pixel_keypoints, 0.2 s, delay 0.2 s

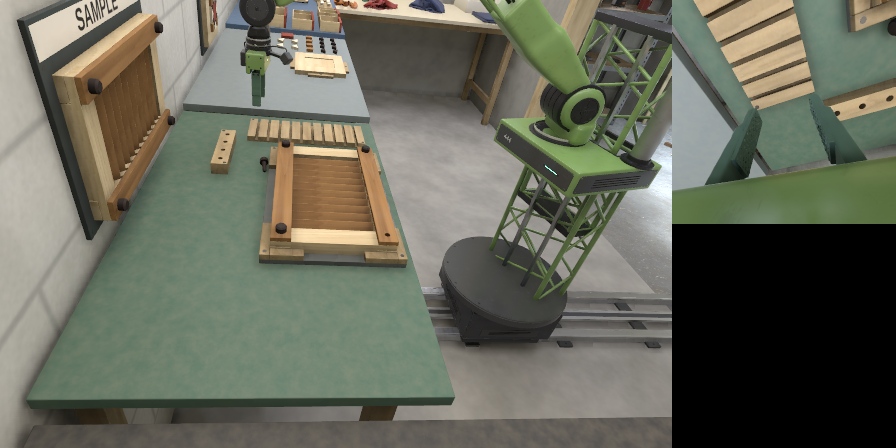R -216 -348 1188, -10 79 60, -2 61 -80, 59. Base. Camera 564, 11 -79 -60

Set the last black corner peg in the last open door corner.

R422248500 B500500567
